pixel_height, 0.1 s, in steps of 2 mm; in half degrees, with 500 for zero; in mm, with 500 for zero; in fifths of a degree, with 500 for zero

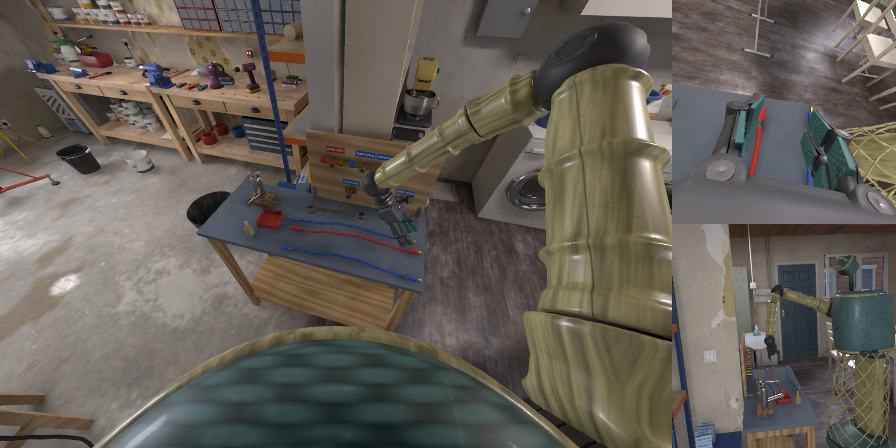R 262 637 509, 58 73 -35, -45 -8 -89, 60. Head 0 49. Camera 1623, 0 75 66, 100 0 0

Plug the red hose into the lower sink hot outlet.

R410236478507485500500 E501500
